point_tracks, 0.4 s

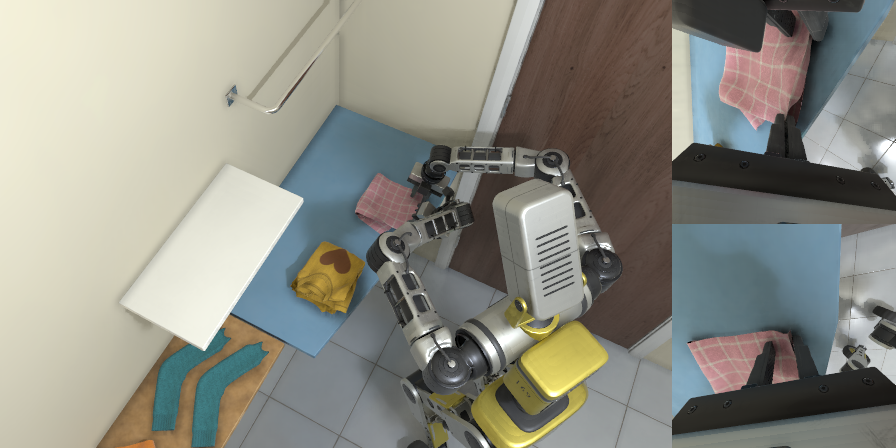R 254 -86 1832, -16 45 88, 89 45 -6, 27. L 222 2 1767, -53 12 84, 72 60 36, 2. Base. Camera 1554, 0 -50 -86
0: (430.1, 174.4, 1.727)
1: (411.3, 191.4, 1.834)
2: (425.0, 198.2, 1.831)
10: (437.7, 218.5, 1.667)
11: (412.7, 226.0, 1.771)
12: (407.8, 221.6, 1.763)
base: (0.000, 0.000, 0.000)

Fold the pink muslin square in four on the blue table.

0: (432.4, 176.0, 1.727)
1: (414.3, 193.0, 1.833)
2: (424.6, 198.3, 1.832)
10: (437.6, 218.5, 1.667)
11: (412.5, 225.8, 1.771)
12: (408.0, 221.8, 1.764)
